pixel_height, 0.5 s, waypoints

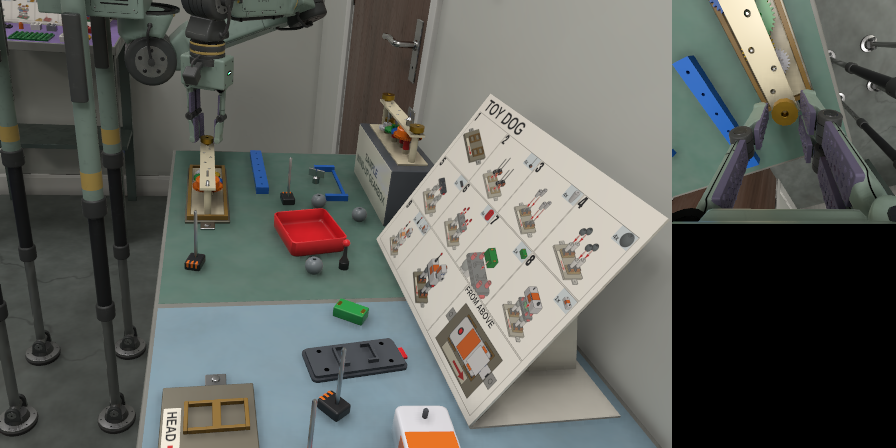R -209 406 1117, 0 100 0, -98 0 21, 30. Base. Camera 497, 5 46 89, 100 -10 0

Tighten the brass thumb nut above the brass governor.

R207131090499368500500 B500500500
